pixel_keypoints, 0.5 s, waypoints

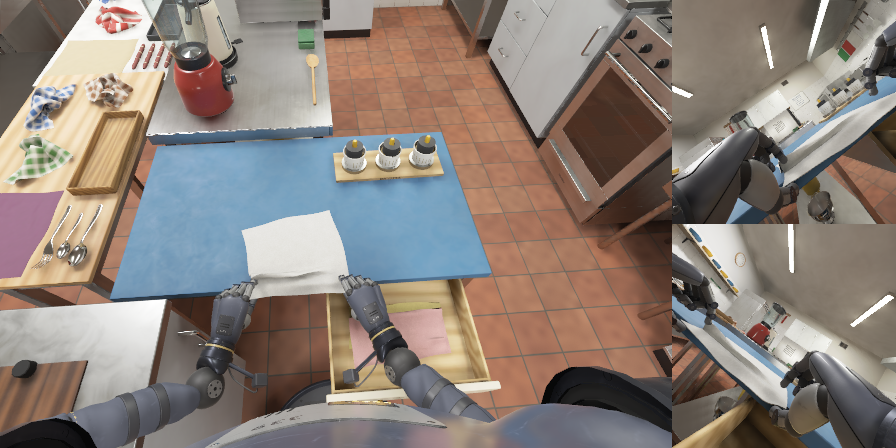R 22 154 776, -35 -23 91, -29 -89 -34, 17, tips 15 25 124, 15 70 126, 7 44 74, -10 40 66, -21 39 59. L -198 165 768, 15 -29 94, -12 94 31, 18, tips 15 -24 124, 15 -70 125, 6 -44 74, -10 -40 66, -21 -39 59. Base. Head -5 58. Camera 1610, 0 -53 -85

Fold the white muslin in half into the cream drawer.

R529628500509599498507586503t499507500i500489500m500500499r500500500l500500500 L395643500417607498418592502t500493500i500507500m500501499l500500500 B500500500
